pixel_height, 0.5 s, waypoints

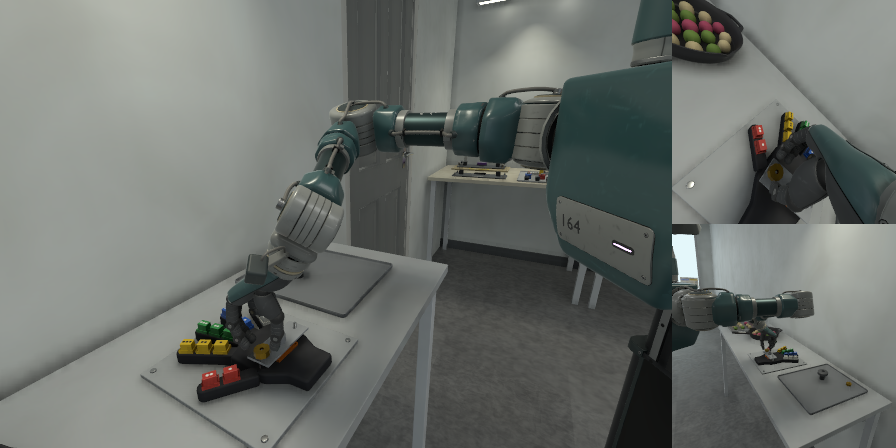R -129 329 426, 6 100 -2, -93 7 37, 33, tips 15 23 124, 24 70 126, 7 71 126, -10 40 66, -21 39 59. Base. Camera 407, -1 31 95, 100 3 0

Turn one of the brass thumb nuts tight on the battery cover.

R260340078499388500500t500500500i500500500m500500500r500500500l500500500 B500500500
